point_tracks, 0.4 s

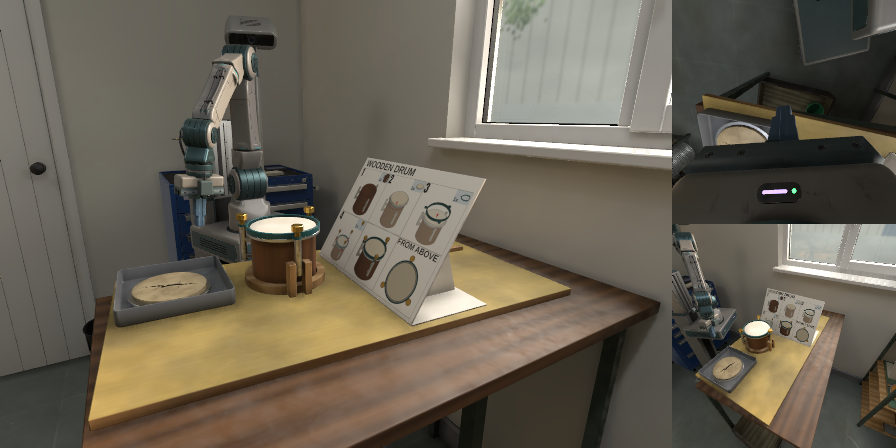R -357 -7 1009, -9 96 25, 75 -10 66, 0. Base. Camera 1252, 0 -96 -27
0: (198.5, 174.5, 0.978)
1: (194.5, 220.5, 1.002)
2: (202.0, 219.8, 1.015)
base: (0.000, 0.000, 0.000)

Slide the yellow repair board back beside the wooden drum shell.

0: (150.3, 196.1, 0.927)
1: (150.9, 244.1, 0.954)
2: (159.9, 243.0, 0.964)
